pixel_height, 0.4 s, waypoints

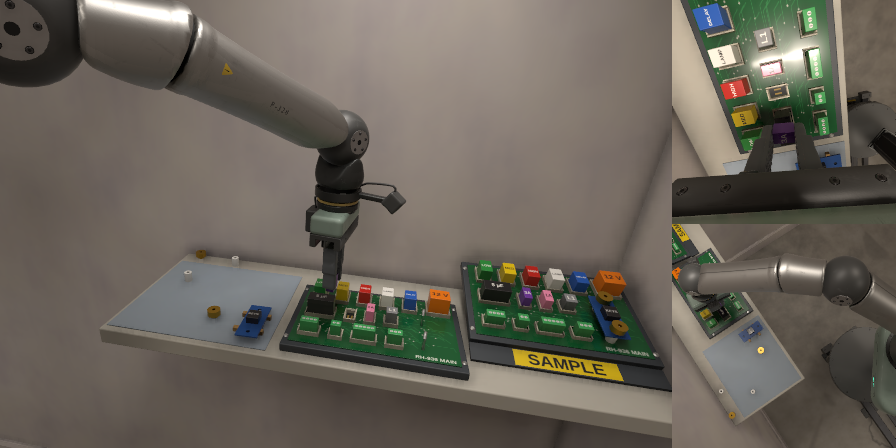R 12 314 554, -1 100 -1, -28 -1 -96, 23. Base. Camera 401, 2 37 93, 100 -6 0

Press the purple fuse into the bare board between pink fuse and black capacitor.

R350297051501486500477
